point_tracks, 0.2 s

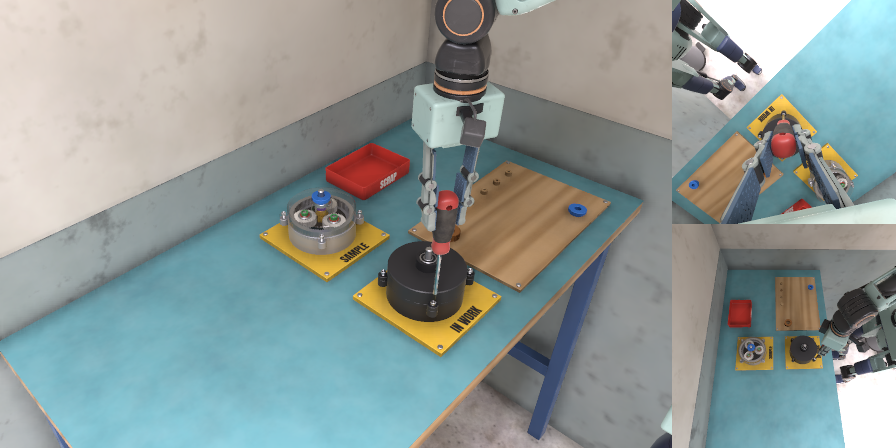R 151 -18 824, 1 80 60, -95 19 -24, 32. Base. Camera 1583, -1 -80 -60
0: (452.7, 133.6, 0.751)
1: (460.0, 206.5, 0.830)
2: (426.1, 213.5, 0.817)
base: (0.000, 0.000, 0.000)

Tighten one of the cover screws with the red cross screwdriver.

0: (452.8, 134.7, 0.751)
1: (449.6, 209.6, 0.826)
2: (436.7, 212.4, 0.821)
